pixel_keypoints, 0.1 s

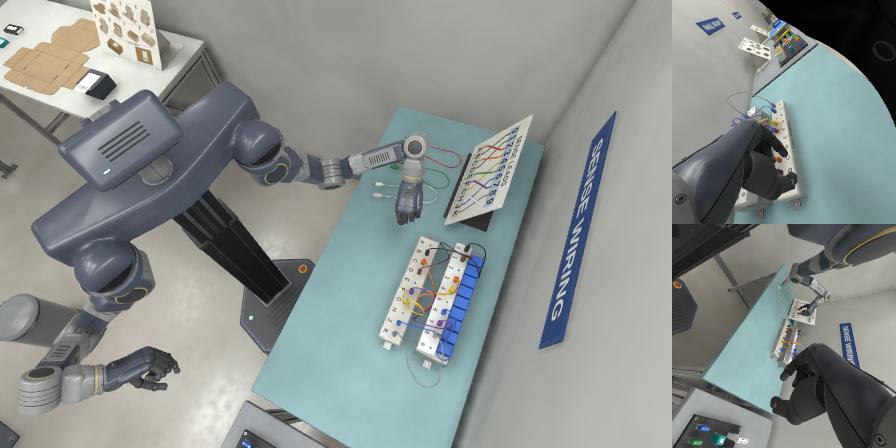R -390 358 856, 56 63 54, 58 -76 29, 14, tips 15 26 124, 15 68 125, 6 43 74, -10 40 66, -22 39 59. L 212 -25 1159, 14 49 86, 27 -85 44, 14, tips 15 -27 124, 15 -68 125, 6 -43 74, -10 -41 66, -21 -39 59. Base. Camera 1222, -12 -43 -89

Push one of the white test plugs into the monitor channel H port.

R288693500329735501337719499t500500500i500500500m500500500r500500500l500500500 L569442529564464531562481528t500500500i500500500m500500500r500500500l500500500 B500500500
